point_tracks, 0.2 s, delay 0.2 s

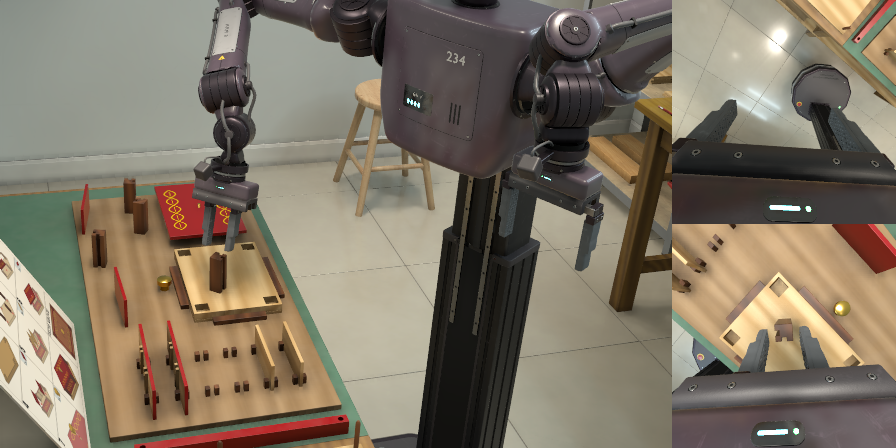R -218 32 1913, -17 96 24, -91 -24 32, 36. L 280 26 1390, -6 87 49, -74 -37 57, 110. Base. Camera 1103, 6 -87 -48
0: (226.7, 177.8, 1.884)
1: (230.9, 244.1, 1.904)
2: (204.3, 236.6, 1.922)
10: (557.4, 162.0, 1.332)
11: (502.8, 224.4, 1.427)
12: (584.8, 261.0, 1.353)
base: (0.000, 0.000, 0.000)

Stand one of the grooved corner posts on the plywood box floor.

0: (217.9, 185.3, 1.856)
1: (230.3, 247.2, 1.904)
2: (203.7, 239.6, 1.922)
10: (557.4, 162.4, 1.332)
11: (502.7, 224.8, 1.427)
12: (584.8, 261.4, 1.353)
